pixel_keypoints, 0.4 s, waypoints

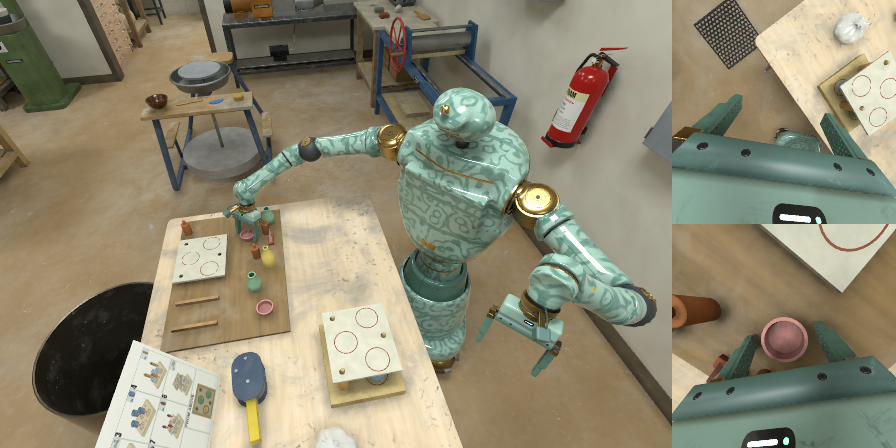R -365 45 1444, -10 84 53, -86 -34 38, 82. L 372 278 759, -20 85 49, -78 -44 44, 110. Base. Camera 1828, -3 -70 -72

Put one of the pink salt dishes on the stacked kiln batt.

R410477500417519504405510496 L696630500 B500500500
